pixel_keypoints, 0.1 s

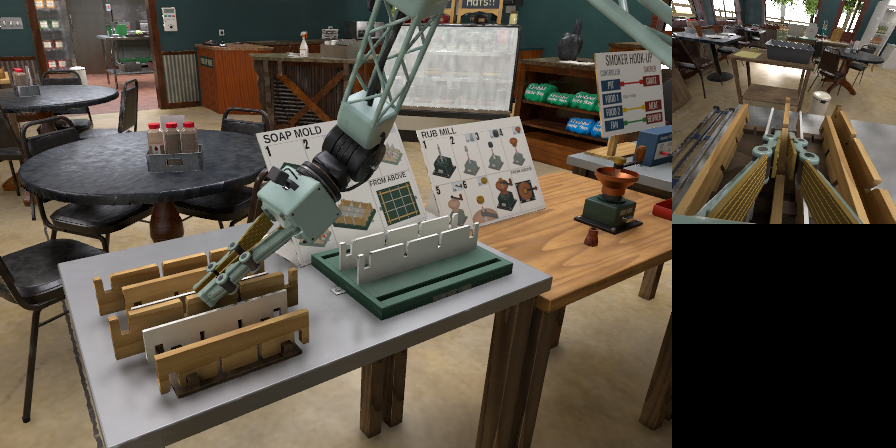R -204 105 842, -70 70 -18, -53 -33 78, 11. Base. Camera 510, 1 -92 -38

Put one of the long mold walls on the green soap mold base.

R429494489378574494374567484
